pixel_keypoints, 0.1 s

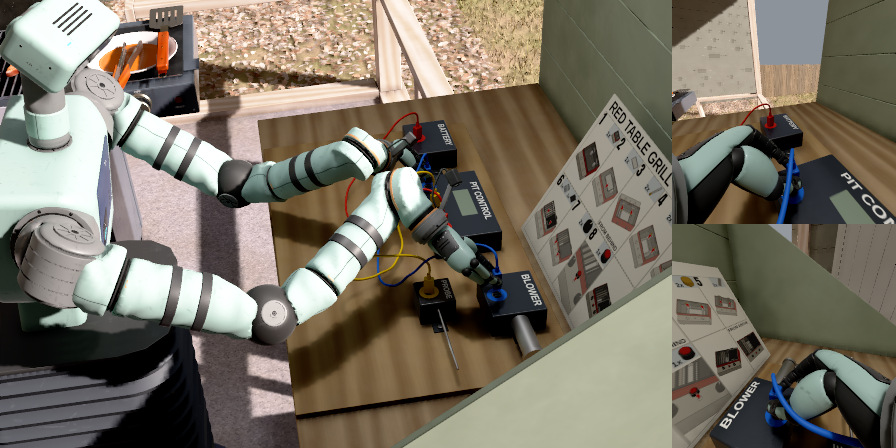R 251 82 1462, 75 46 46, 13 59 -80, 5, tips 12 27 104, 13 52 105, 5 37 55. L 166 -101 1720, 75 47 47, 12 59 -80, 5, tips 13 -27 105, 13 -51 106, 6 -37 55. Base. Camera 1936, -8 -80 -60

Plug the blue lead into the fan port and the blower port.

R605529503655574502658586505t500505499i501495499m500500500 L541372501589425503587417500t501494499i501506499m500500500 B500500500
